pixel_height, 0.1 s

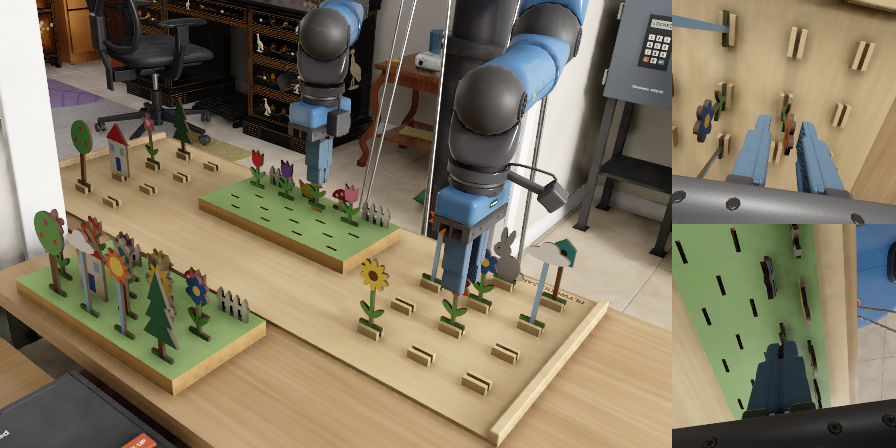R -6 424 1012, 0 100 1, 62 0 78, 3. L 178 426 717, 0 100 0, -62 0 -78, 27. Base. Camera 516, 2 45 89, 100 -5 0

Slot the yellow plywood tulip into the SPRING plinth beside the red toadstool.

R317175089500500500497 L460275091 B500500500
